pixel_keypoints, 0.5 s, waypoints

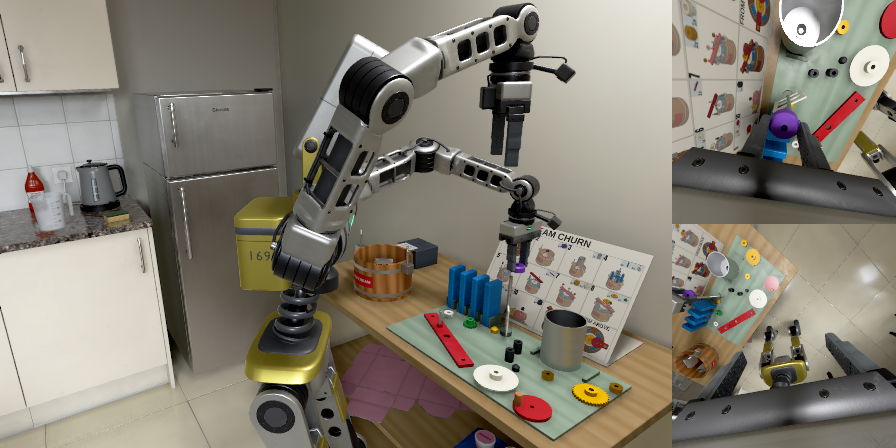R 295 -124 825, 2 95 30, -13 30 -94, 110. L 487 108 1261, 3 96 30, -85 18 -50, 39. Base. Camera 712, -2 -95 -30

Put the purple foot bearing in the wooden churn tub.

R671287501658385501674403501 L630468616625526622630525604 B500500500
